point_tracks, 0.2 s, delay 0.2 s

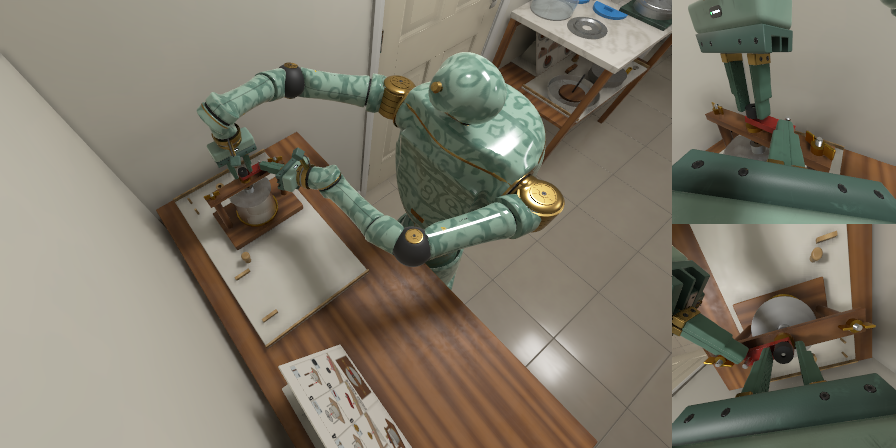R -266 -151 966, 2 50 87, -83 50 -26, 33. L -206 -168 990, -91 -26 32, 41 -65 64, 0. Base. Camera 1004, -2 -49 -87
0: (228.4, 139.6, 0.862)
1: (249.2, 165.4, 0.973)
2: (232.4, 173.9, 0.959)
10: (300.2, 173.7, 0.951)
11: (265.8, 163.2, 0.996)
12: (262.0, 166.9, 0.984)
base: (0.000, 0.000, 0.000)

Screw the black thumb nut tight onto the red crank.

0: (228.6, 139.6, 0.862)
1: (243.0, 162.4, 0.979)
2: (238.7, 177.2, 0.953)
10: (300.0, 173.9, 0.951)
11: (265.6, 163.5, 0.997)
12: (261.8, 167.2, 0.984)
base: (0.000, 0.000, -0.001)
